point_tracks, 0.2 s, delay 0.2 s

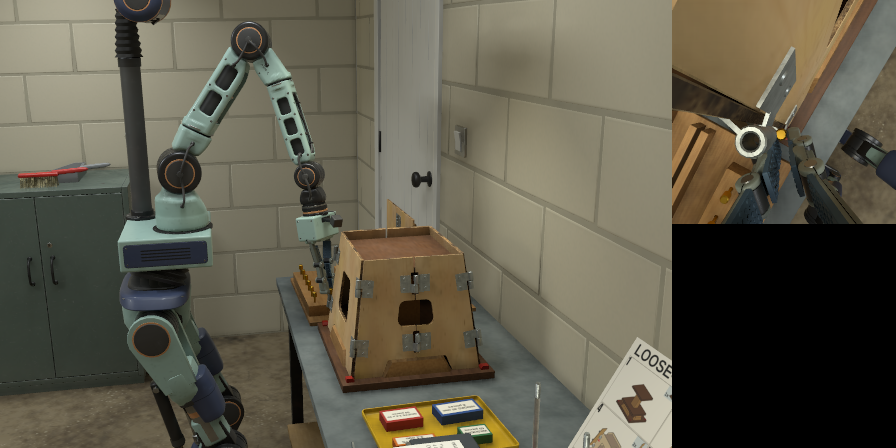R -23 154 1876, 15 98 13, -59 20 -79, 11. Base. Camera 742, -2 -97 -25
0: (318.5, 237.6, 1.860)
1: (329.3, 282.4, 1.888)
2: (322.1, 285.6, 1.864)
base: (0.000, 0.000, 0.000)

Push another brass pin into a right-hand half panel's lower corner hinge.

0: (318.6, 238.1, 1.861)
1: (331.1, 282.2, 1.895)
2: (320.3, 286.9, 1.859)
